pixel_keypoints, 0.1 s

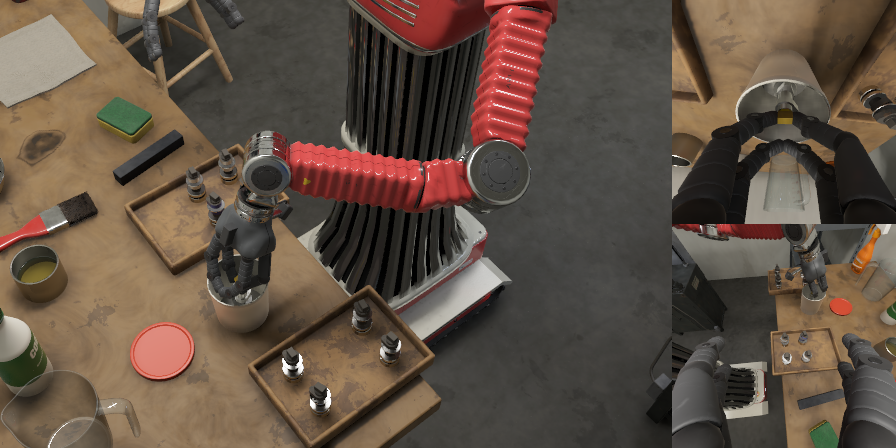R -233 -311 1332, 40 90 19, -84 44 -33, 126, tips 18 -74 147, 18 74 147, -18 74 147, -18 -74 147. L -167 95 1284, -30 77 57, 70 58 -41, 10, tips 18 14 146, 18 -12 146, -18 -5 145, -18 5 145. Camera 1200, 1 -59 -81

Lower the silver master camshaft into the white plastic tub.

R327126500397194500319242500 L413509508399599509391588506t500478489i500532481m500528482r500472482
